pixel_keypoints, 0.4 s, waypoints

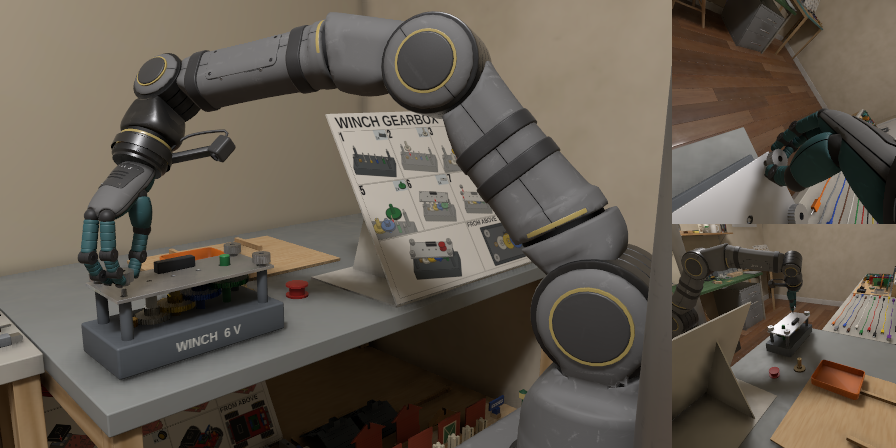R -223 51 637, 0 98 21, -43 19 -88, 15, tips 12 25 104, 20 52 105, 5 54 105. Base. Camera 290, -1 -98 -20

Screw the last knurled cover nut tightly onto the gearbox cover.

R280408503296574493283582514t501513496i498493498m500495498 B500500500
